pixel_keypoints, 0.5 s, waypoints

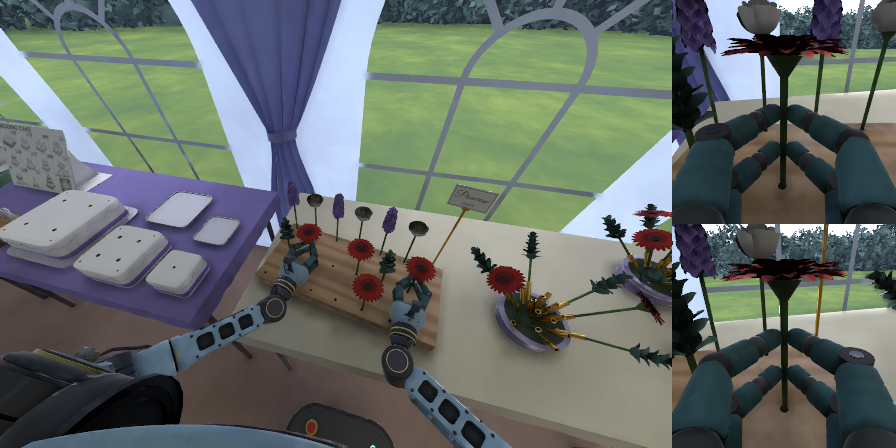R 218 166 632, 38 -65 66, 92 30 -24, 2, tips 18 -9 131, 19 10 131, -19 10 131, -19 -9 131. L -85 75 718, 38 -65 66, 93 29 -24, 2, tips 19 9 131, 19 -9 131, -19 -10 131, -19 9 131. Base. Camera 681, 0 -69 -72

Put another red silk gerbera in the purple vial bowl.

R574630419579568428585570431t500504499i500495498m500496498r500504499 L451563429473517439470516436t500497499i500505498m500505498r500495498 B500500500
